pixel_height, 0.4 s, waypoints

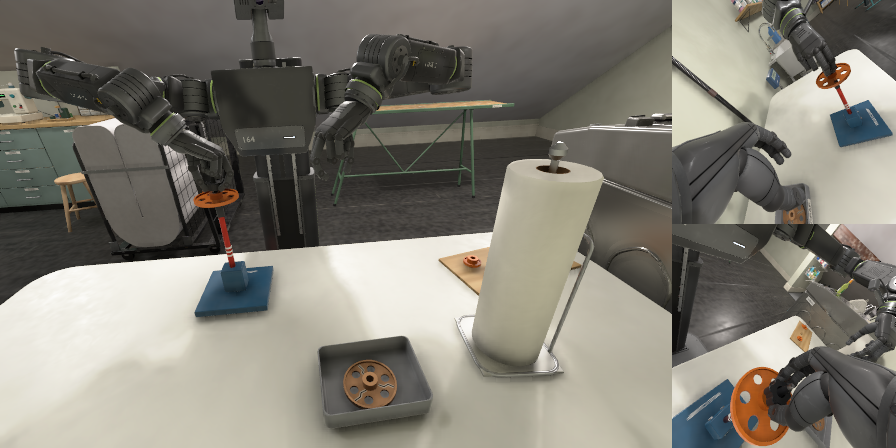R -260 206 602, -1 100 0, 96 1 29, 19, tips 12 23 104, 21 56 105, 5 54 105, -9 36 47, -18 35 43. L -8 164 542, 0 100 0, 84 0 55, 38, tips 13 -14 105, 20 -64 106, 5 -64 105, -9 -34 56, -18 -32 50. Base. Camera 487, -2 45 89, 100 4 0

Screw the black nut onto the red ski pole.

R211184282500605499485t503513497i497488497m500496499r500499500l500500500 L334169324500500500501t500500500m500500500r500500500l500500499 B500500500
